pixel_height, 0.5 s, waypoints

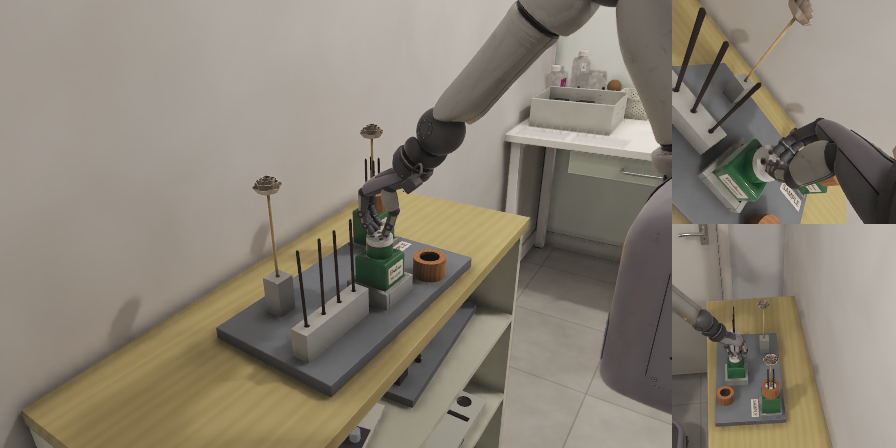R 51 404 820, -1 100 1, -82 -1 57, 12, tips 13 27 104, 18 52 105, 4 52 105, -10 53 102. Base. Camera 548, -2 43 90, 100 5 0

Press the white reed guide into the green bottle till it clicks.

R379235131499500499502t499500500i500501500m500501500r500501500 B500500500
